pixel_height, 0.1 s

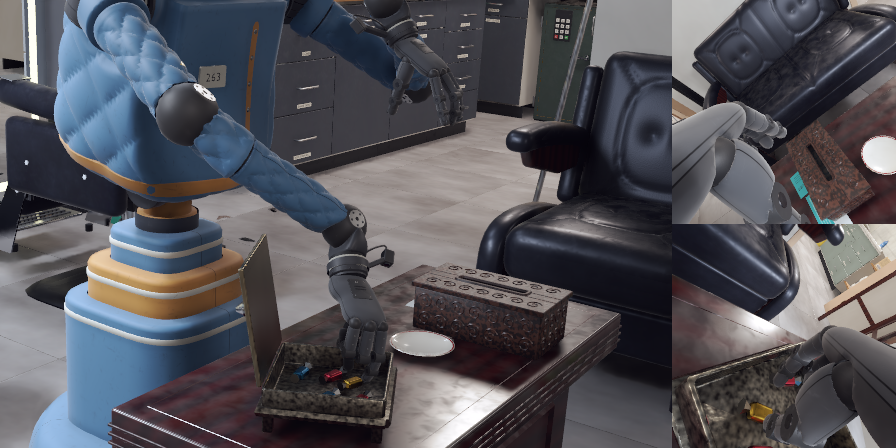R 61 638 1433, -16 98 -11, 41 -3 -91, 16, tips 16 24 124, 26 69 125, 6 44 75, -13 40 67. L 169 317 1857, 0 100 0, -82 0 57, 96, tips 17 13 122, 29 -106 123, 6 -107 125, -18 -107 121. Camera 710, 1 28 96, 100 -5 0

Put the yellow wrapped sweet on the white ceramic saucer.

R354367070506492499499t500501500i500499500m500500500r500500500 L419112394
